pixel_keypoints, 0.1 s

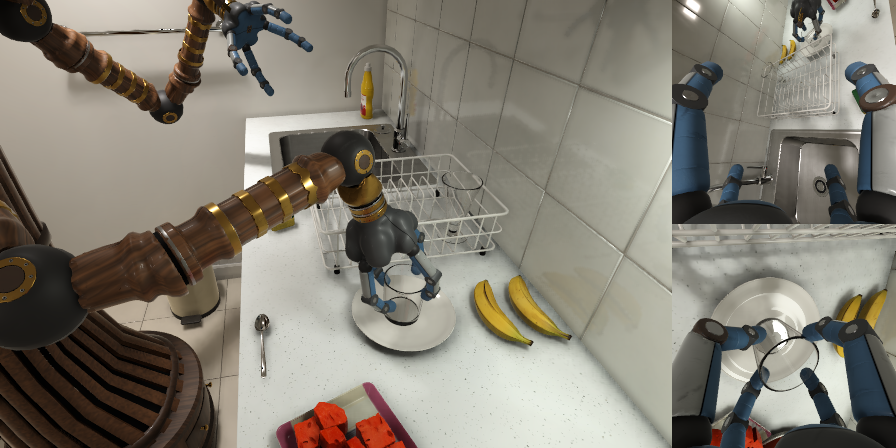R 125 114 741, 38 75 54, 70 15 -70, 73, tips 0 -45 178, 47 -1 178, 0 48 178, -46 0 178. L -151 -425 1012, 68 72 -17, -67 50 -56, 195, tips 0 110 179, 110 0 179, 0 -110 179, -110 0 179. Camera 593, -1 -83 -56

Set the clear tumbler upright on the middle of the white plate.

R545521499549582492583599506t500511496i483504495m501484495r516499495 L410206500407268500470235500
